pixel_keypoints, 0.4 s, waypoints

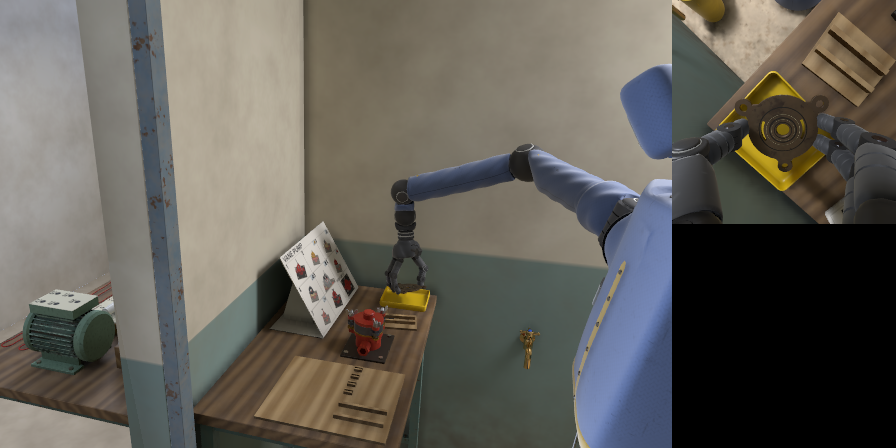R 265 228 1963, 6 98 17, -90 12 -41, 83, tips 0 -56 177, 15 50 178, -15 50 178. Base. Camera 882, 1 -95 -30

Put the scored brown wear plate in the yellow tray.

R569543505580587503560593507t500519498i500484498m500484498 B500500500
